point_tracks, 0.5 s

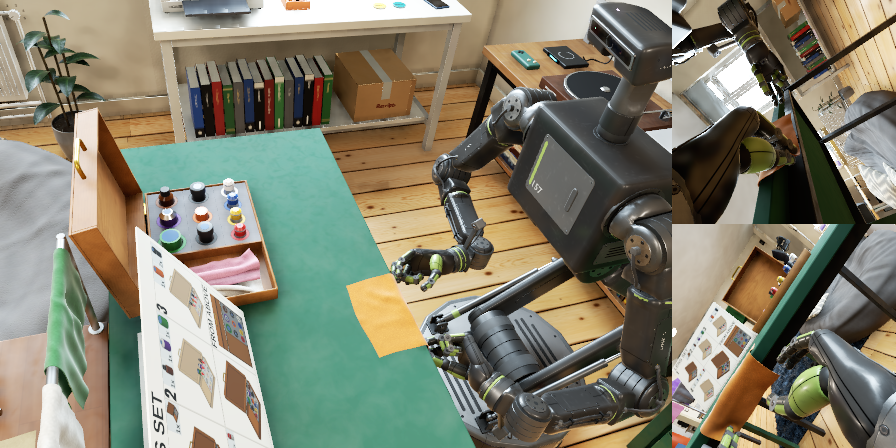R 168 126 1200, -44 53 -72, -89 -36 27, 44, tips 15 17 125, 24 76 126, 6 76 125, -10 40 66, -21 39 60. L 170 252 1071, -97 -14 18, -23 67 -71, 0, tips 15 -42 126, 25 -50 126, 7 -50 127, -10 -43 56, -22 -42 51. Base. Camera 1635, 8 -72 -69
0: (427.9, 249.0, 1.287)
1: (424.5, 285.5, 1.191)
2: (397.5, 274.4, 1.208)
3: (0.015, 0.017, 0.125)
4: (0.024, 0.076, 0.126)
5: (0.006, 0.076, 0.125)
6: (-0.010, 0.040, 0.066)
7: (-0.021, 0.039, 0.060)
10: (483.4, 362.4, 1.050)
11: (420.6, 355.1, 1.064)
12: (421.8, 346.7, 1.078)
13: (0.015, -0.042, 0.126)
14: (0.025, -0.050, 0.126)
15: (0.007, -0.050, 0.127)
16: (-0.010, -0.043, 0.056)
17: (-0.022, -0.042, 0.051)
base: (0.000, 0.000, 0.000)

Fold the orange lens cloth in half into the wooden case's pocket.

0: (428.1, 250.6, 1.286)
1: (423.1, 286.6, 1.190)
2: (396.5, 275.0, 1.209)
7: (-0.021, 0.039, 0.059)
13: (0.017, -0.063, 0.119)
14: (0.022, -0.041, 0.122)
15: (0.005, -0.040, 0.121)
